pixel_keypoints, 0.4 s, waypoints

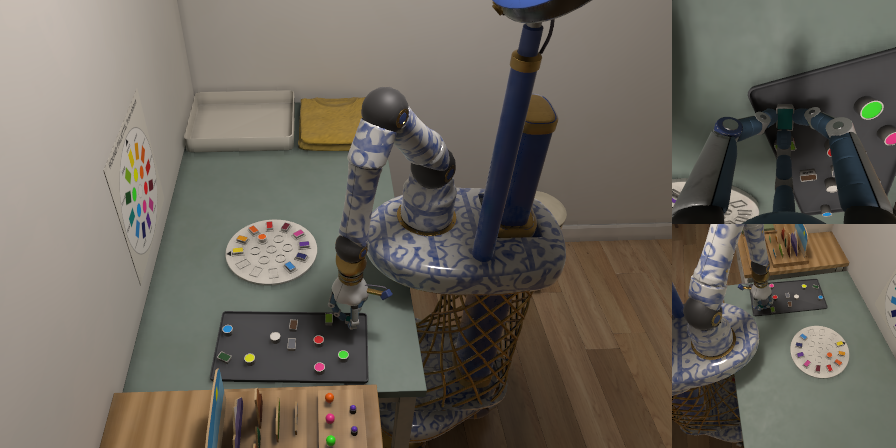R 35 239 1565, 0 75 67, -72 46 -52, 19, tips 0 -17 148, 16 11 147, -14 8 147. Base. Camera 1262, 0 -74 -67

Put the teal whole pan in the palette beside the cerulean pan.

R478543519484590514475594523t500506498i493494496m505497498 B500500500
